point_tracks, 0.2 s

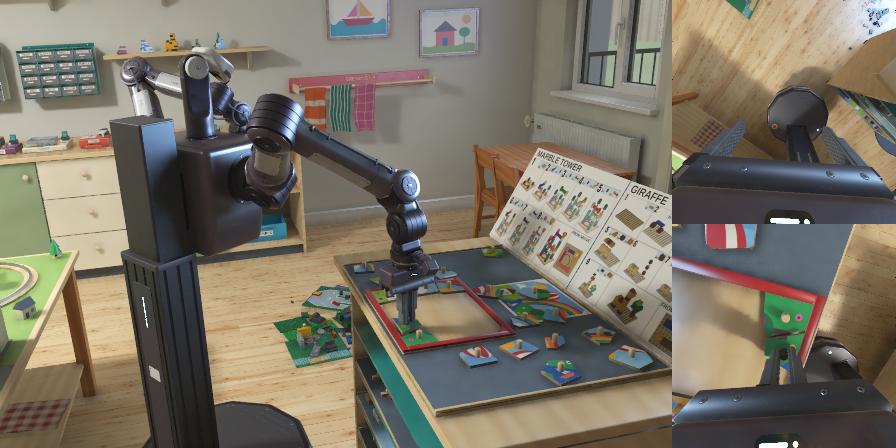R 152 199 1331, 4 95 32, -85 20 -49, 11. L -277 -124 1858, 4 95 32, 74 18 -64, 110. Base. Camera 667, -4 -95 -32
0: (405.7, 263.9, 1.293)
1: (411.5, 313.7, 1.338)
2: (400.1, 317.6, 1.323)
10: (238.9, 142.3, 1.819)
11: (257.0, 184.9, 1.816)
12: (228.9, 178.9, 1.899)
base: (0.000, 0.000, 0.000)

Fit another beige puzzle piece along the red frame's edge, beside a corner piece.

0: (405.6, 266.5, 1.295)
1: (409.5, 316.9, 1.337)
2: (402.1, 319.4, 1.328)
10: (238.9, 142.3, 1.820)
11: (257.0, 184.9, 1.816)
12: (228.9, 178.9, 1.900)
